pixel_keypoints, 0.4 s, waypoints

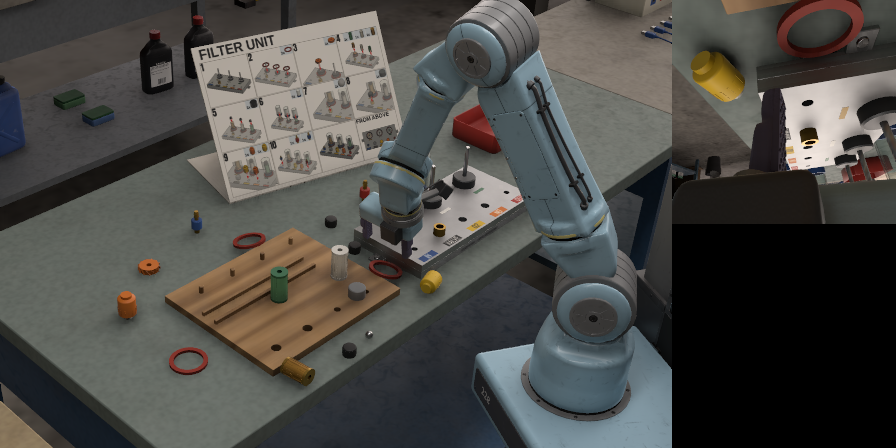R 116 44 1775, 7 67 74, -79 -42 46, 72. Base. Camera 1918, 4 -84 -55

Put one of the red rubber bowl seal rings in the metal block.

R561500516 B500500500
